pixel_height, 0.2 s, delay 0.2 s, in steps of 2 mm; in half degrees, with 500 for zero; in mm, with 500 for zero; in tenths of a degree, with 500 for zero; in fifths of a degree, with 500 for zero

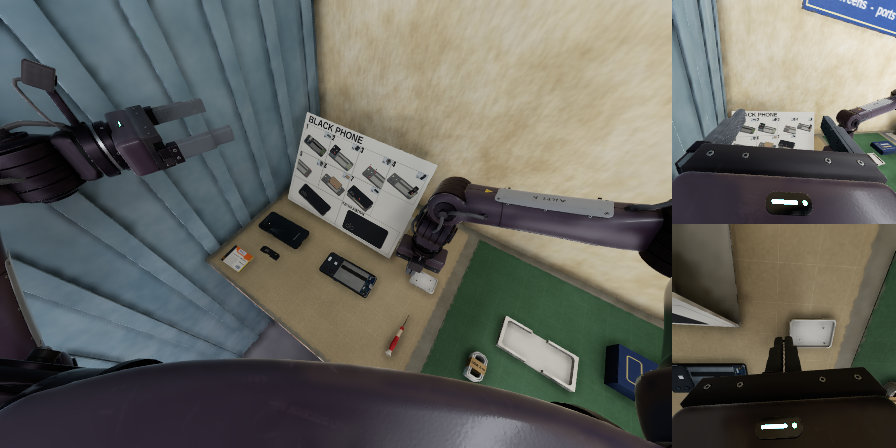R 212 623 291, 0 100 0, 89 0 -46, 2. L -198 207 351, 78 7 63, 63 -7 -77, 110. Base. Head 5 54. Camera 1511, 0 81 59, 100 0 0

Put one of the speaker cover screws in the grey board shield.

R375262443500474500503 L207119652 B500500500 E501500
